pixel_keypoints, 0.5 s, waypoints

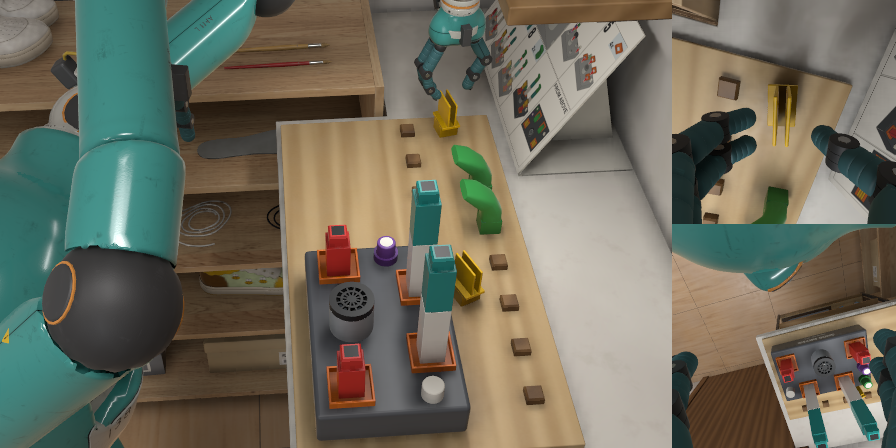R -179 -50 939, 0 71 71, 14 -70 70, 126, tips 0 -75 146, 12 74 147, -12 74 147. L 188 -229 1528, 0 70 71, 96 -19 19, 41, tips 0 29 145, 12 -29 147, -12 -28 147. Base. Camera 1030, 0 -71 -71

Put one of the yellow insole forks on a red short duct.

R304280500301500500341356500 L618211507625299506597307508t500495500i500506500m500505500 B499500500
